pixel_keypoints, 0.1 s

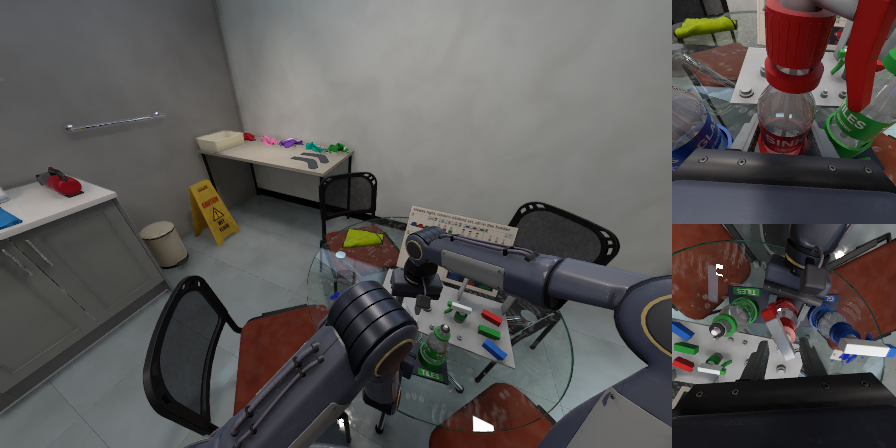R 193 227 603, 0 82 57, -99 -7 10, 40. L 194 354 695, 42 -6 90, 88 28 -39, 57. Base. Camera 758, 0 -82 -57

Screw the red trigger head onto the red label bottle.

R577588523579629533559633510 L553704500571676503550661497 B500500500
